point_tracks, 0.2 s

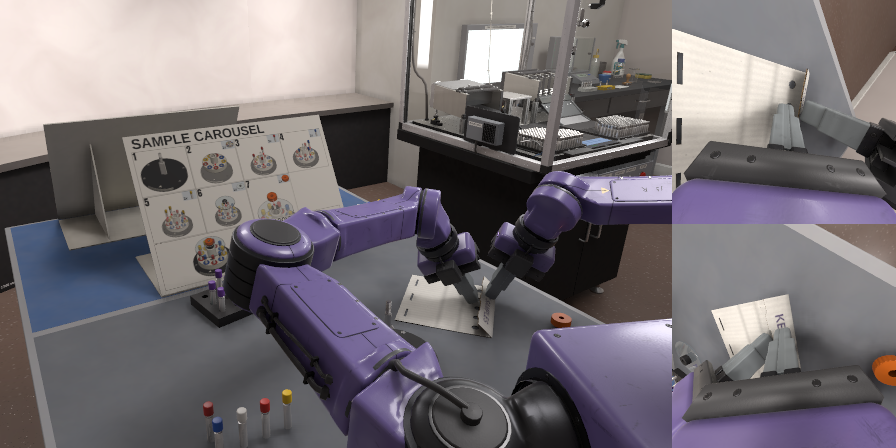R 282 117 976, -31 73 61, 88 47 -11, 0. L 242 125 981, 52 69 51, 84 -32 -43, 0. Base. Camera 511, 1 -92 -39
0: (527.9, 240.6, 0.902)
1: (487.6, 285.5, 0.977)
2: (497.7, 290.9, 0.975)
10: (441.6, 248.0, 0.920)
11: (474.9, 290.9, 0.977)
12: (464.3, 293.9, 0.986)
base: (0.000, 0.000, 0.000)

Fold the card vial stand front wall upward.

0: (538.3, 237.8, 0.896)
1: (497.1, 283.4, 0.970)
2: (507.4, 288.8, 0.968)
10: (442.0, 251.1, 0.923)
11: (475.0, 294.2, 0.979)
12: (464.5, 297.1, 0.988)
